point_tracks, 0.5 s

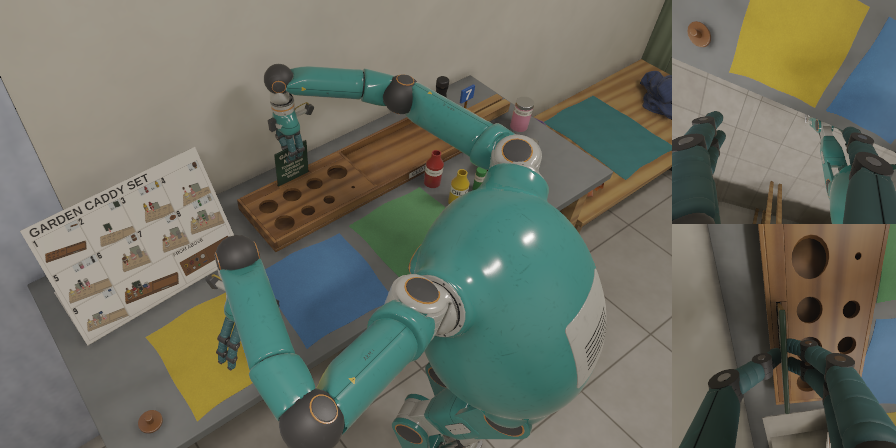R -121 -184 1682, 7 69 72, 58 56 -59, 0, tips 0 -9 145, 12 7 146, -12 7 146. L -164 209 1225, 0 66 75, 55 -62 55, 126, tips 0 75 145, 12 -74 147, -12 -74 147. Base. Camera 2074, 0 -67 -74
0: (283.8, 117.1, 1.596)
1: (287.4, 152.0, 1.688)
2: (291.5, 155.7, 1.676)
3: (0.000, -0.009, 0.145)
4: (0.012, 0.007, 0.146)
5: (-0.012, 0.007, 0.146)
10: (243.7, 295.1, 1.135)
11: (273.1, 304.7, 1.266)
12: (225.9, 359.0, 1.185)
13: (0.000, 0.075, 0.145)
14: (0.012, -0.074, 0.147)
15: (-0.012, -0.074, 0.147)
base: (0.000, 0.000, 0.000)

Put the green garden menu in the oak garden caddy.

0: (283.7, 117.2, 1.597)
1: (286.8, 151.6, 1.690)
2: (292.0, 156.3, 1.675)
3: (0.000, -0.013, 0.145)
4: (0.012, 0.011, 0.147)
5: (-0.012, 0.011, 0.147)
10: (243.6, 295.0, 1.135)
11: (272.9, 304.6, 1.266)
12: (225.8, 358.9, 1.185)
